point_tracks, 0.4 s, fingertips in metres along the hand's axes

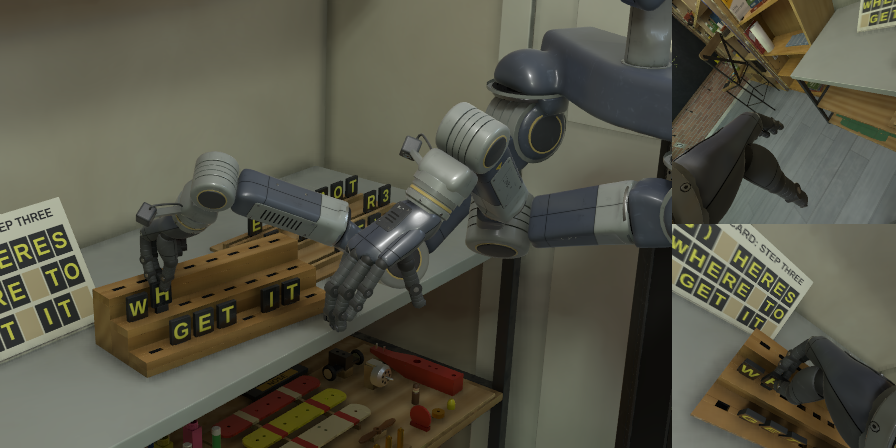R -278 90 1781, -7 91 41, -67 -35 65, 3, tips 15 38 125, 23 56 126, 7 56 125, -10 43 56, -22 42 51. L 49 101 1370, -2 93 36, 91 -13 39, 96, tips 15 12 123, 21 -106 124, 4 -106 125, -13 -107 122, -28 -104 102. Base. Camera 843, 2 -93 -36
0: (160.6, 210.8, 1.731)
1: (164.3, 282.5, 1.773)
2: (156.1, 277.0, 1.788)
3 thumb: (0.015, 0.038, 0.125)
4 index: (0.023, 0.056, 0.126)
5 middle: (0.007, 0.056, 0.125)
6 ring: (-0.010, 0.043, 0.056)
7 little: (-0.022, 0.042, 0.051)
10: (378.1, 213.7, 1.327)
11: (416.7, 298.1, 1.392)
12: (331.8, 313.5, 1.347)
13 thumb: (0.015, 0.012, 0.123)
14 index: (0.021, -0.106, 0.124)
15 middle: (0.004, -0.106, 0.125)
16 ring: (-0.013, -0.107, 0.122)
17 little: (-0.028, -0.104, 0.102)
base: (0.000, 0.000, 0.000)

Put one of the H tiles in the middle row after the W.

0: (160.6, 216.1, 1.734)
1: (163.8, 287.2, 1.777)
2: (156.6, 282.4, 1.790)
3 thumb: (0.017, 0.056, 0.118)
4 index: (0.022, 0.047, 0.122)
5 middle: (0.006, 0.048, 0.121)
7 little: (-0.021, 0.042, 0.051)
10: (378.2, 213.7, 1.327)
11: (416.7, 298.2, 1.392)
12: (331.8, 313.5, 1.347)
